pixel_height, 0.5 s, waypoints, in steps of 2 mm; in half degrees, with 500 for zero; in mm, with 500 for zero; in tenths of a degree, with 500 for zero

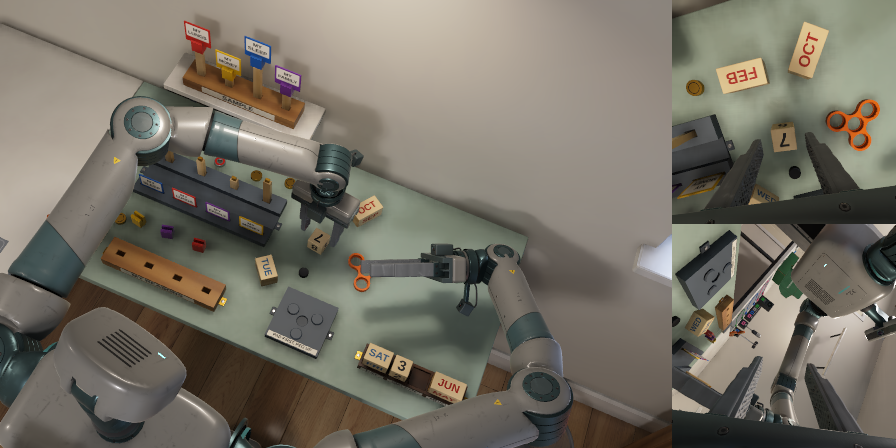R 186 1296 587, -99 -9 -10, 13 -86 -49, 60. L 97 1426 727, 0 100 0, 87 0 -50, 60. Base. Camera 2269, 8 88 46, 100 -9 0

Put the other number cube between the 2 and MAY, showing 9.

R371268487 L318239402500500500500 B500500500
